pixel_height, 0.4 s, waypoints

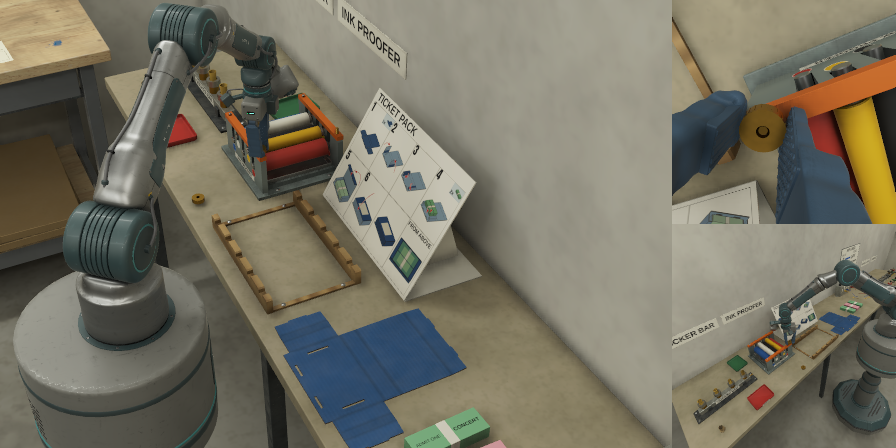R -188 1197 1840, 0 100 -1, 21 1 98, 27. Base. Camera 1324, 0 61 79, 100 1 0

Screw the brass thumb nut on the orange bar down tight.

R264146128500604499495 B500500500
